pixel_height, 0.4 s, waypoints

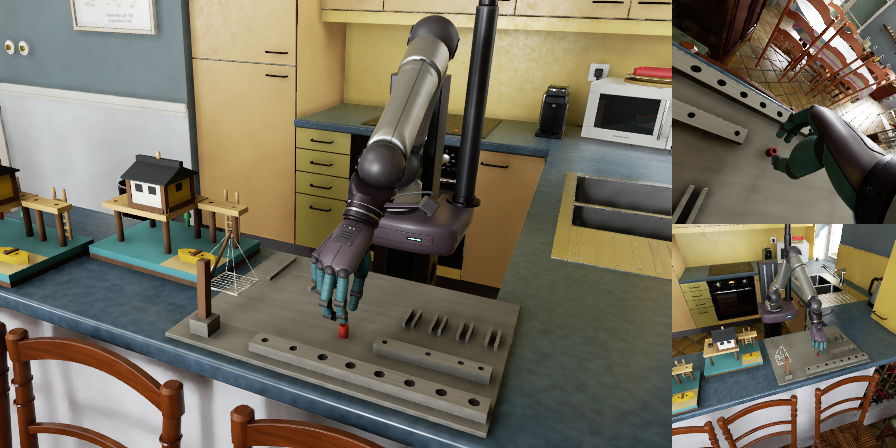R 30 435 748, 0 100 0, -55 0 -83, 27, tips 15 26 124, 24 68 125, 6 68 125, -10 41 66, -21 39 60. Base. Camera 496, 1 36 93, 100 -3 0

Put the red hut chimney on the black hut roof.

R344320037500500500501t500500500i500500500m500500500r500500500l501500499 B500500500
